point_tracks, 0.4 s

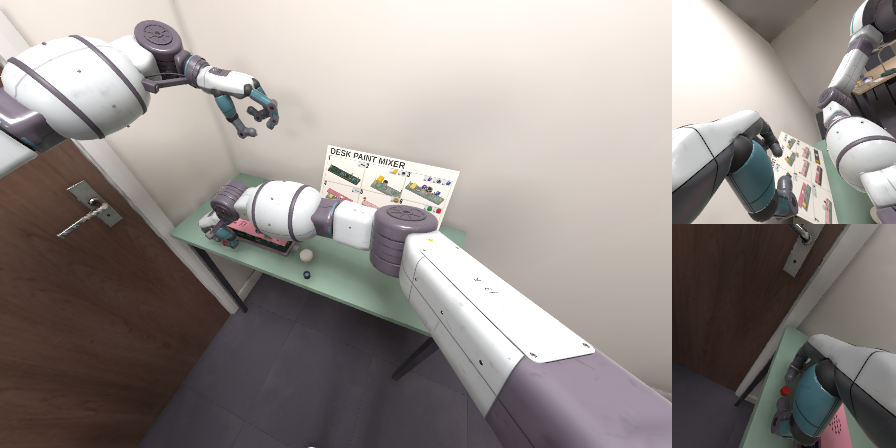R -388 65 782, 0 68 74, -90 -32 30, 14, tips 24 34 133, 26 83 135, 9 55 93. L -181 -233 568, 42 65 64, -90 18 40, 20, tips 24 -30 133, 25 -87 135, 9 -54 92. Base. Head 9 48. Camera 647, 0 -67 -74
0: (209.7, 217.8, 0.694)
1: (227.6, 243.4, 0.777)
2: (220.3, 240.0, 0.787)
3: (0.024, 0.034, 0.133)
4: (0.026, 0.083, 0.135)
5: (0.009, 0.055, 0.093)
10: (229.6, 81.3, 0.492)
11: (257.4, 133.8, 0.576)
12: (269.7, 128.3, 0.560)
13: (0.024, -0.030, 0.133)
14: (0.025, -0.087, 0.135)
15: (0.009, -0.054, 0.092)
base: (0.000, 0.000, 0.000)
head: (0.158, 0.832)

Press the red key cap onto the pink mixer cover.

0: (211.1, 218.7, 0.714)
1: (227.8, 243.1, 0.799)
2: (220.5, 239.7, 0.808)
4: (0.025, 0.082, 0.135)
10: (229.6, 81.3, 0.492)
11: (257.4, 133.9, 0.576)
12: (269.7, 128.3, 0.560)
13: (0.024, -0.029, 0.133)
14: (0.026, -0.087, 0.136)
15: (0.009, -0.054, 0.093)
head: (0.156, 0.833)
